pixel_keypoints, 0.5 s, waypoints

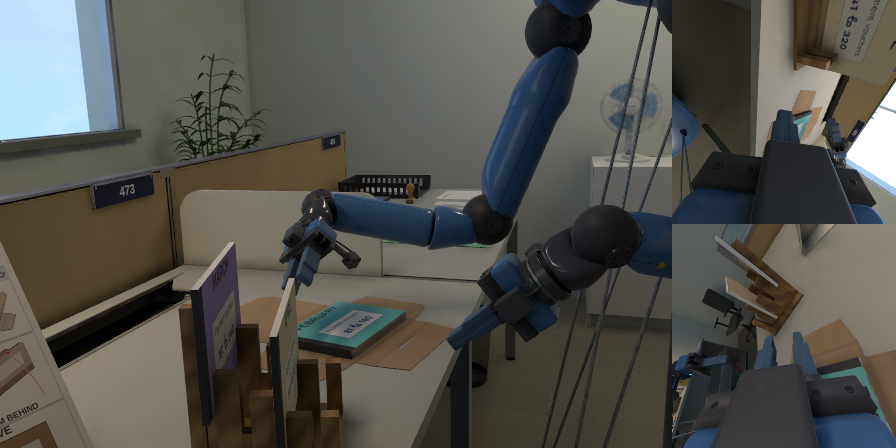R -63 96 1052, -15 56 -82, -67 55 50, 26. L 162 149 839, -69 60 41, -62 -78 9, 0. Base. Camera 1176, -4 -98 -20

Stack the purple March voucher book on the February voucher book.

R433541418436578400406587384 L695591500 B500500500
